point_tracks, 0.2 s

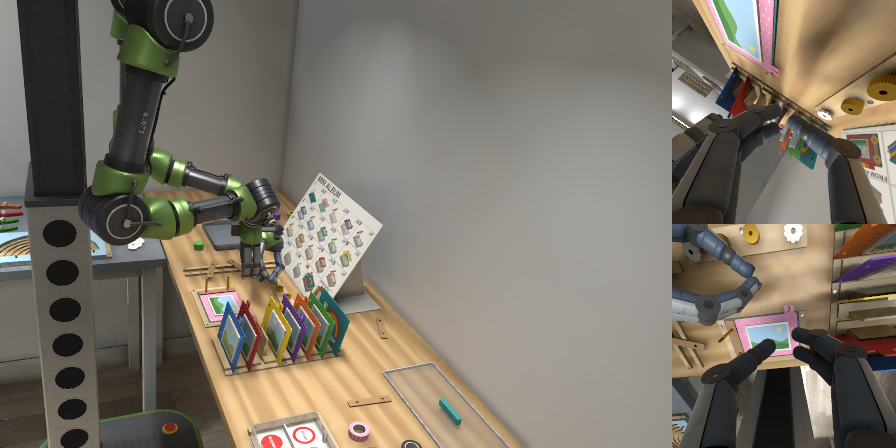R -228 118 1447, -12 91 39, 38 41 -83, 17, tips 0 -18 146, 12 17 147, -12 17 147. L -186 141 1530, 2 86 -51, 70 35 62, 7, tips 0 13 146, 12 -11 146, -12 -11 146. Base. Camera 1629, 12 -91 -39
0: (249.0, 226.5, 1.401)
1: (244.2, 265.7, 1.463)
2: (247.9, 272.6, 1.432)
3: (0.000, -0.018, 0.146)
4: (0.012, 0.017, 0.147)
5: (-0.012, 0.017, 0.147)
10: (268.3, 236.5, 1.592)
11: (270.3, 276.6, 1.538)
12: (262.5, 273.6, 1.522)
13: (0.000, 0.013, 0.146)
14: (0.012, -0.011, 0.146)
15: (-0.012, -0.011, 0.146)
base: (0.000, 0.000, 0.000)

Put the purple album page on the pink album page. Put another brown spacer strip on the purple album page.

0: (267.3, 230.8, 1.353)
1: (261.8, 271.4, 1.415)
2: (265.8, 278.6, 1.383)
4: (0.012, 0.017, 0.146)
5: (-0.012, 0.017, 0.146)
10: (268.8, 244.5, 1.555)
11: (275.1, 284.7, 1.499)
12: (266.1, 282.9, 1.484)
14: (0.012, -0.012, 0.146)
15: (-0.012, -0.012, 0.146)
